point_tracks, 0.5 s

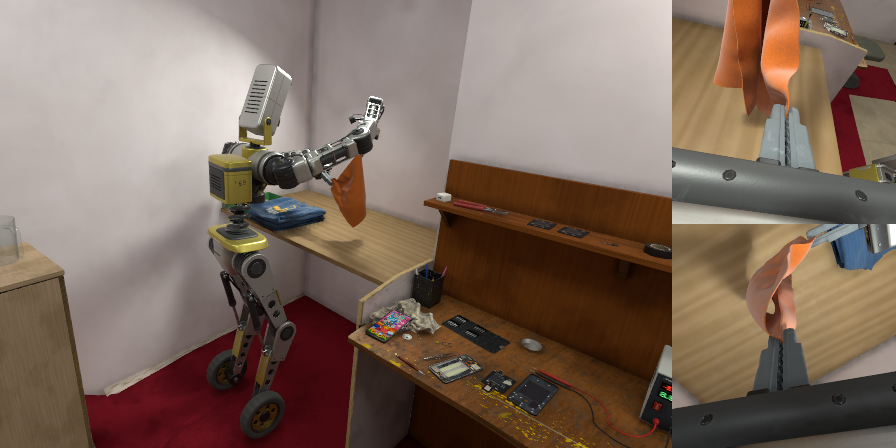R 118 -325 1772, -22 87 45, -49 -50 72, 2. L -25 -196 1864, 56 67 -48, -75 17 -64, 2. Base. Camera 1492, 6 -95 -32
0: (368.2, 124.0, 1.717)
1: (362.7, 151.2, 1.764)
2: (360.1, 149.4, 1.779)
10: (315.9, 166.0, 1.921)
11: (327.9, 181.6, 1.857)
12: (331.4, 181.2, 1.871)
base: (0.000, 0.000, 0.000)

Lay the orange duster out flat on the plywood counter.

0: (370.2, 126.8, 1.724)
1: (364.4, 153.4, 1.776)
2: (363.1, 151.6, 1.793)
10: (317.0, 155.9, 1.932)
11: (328.1, 174.7, 1.887)
12: (331.2, 174.1, 1.900)
